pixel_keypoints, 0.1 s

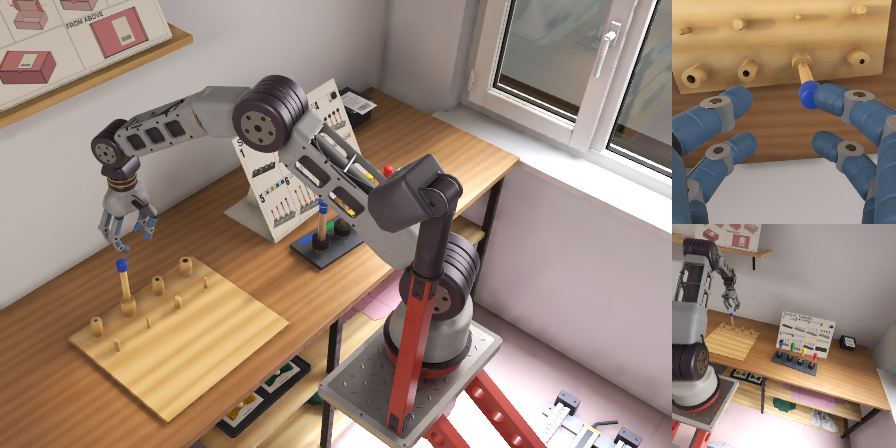R -450 28 1737, -5 75 66, -70 44 -56, 40, tips 18 -28 147, 18 28 146, -18 28 146, -18 -28 146. Base. Camera 1425, 6 -75 -65

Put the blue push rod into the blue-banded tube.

R276462503296514504271534502t500500500i500500500m500500500r500501500 B500500500
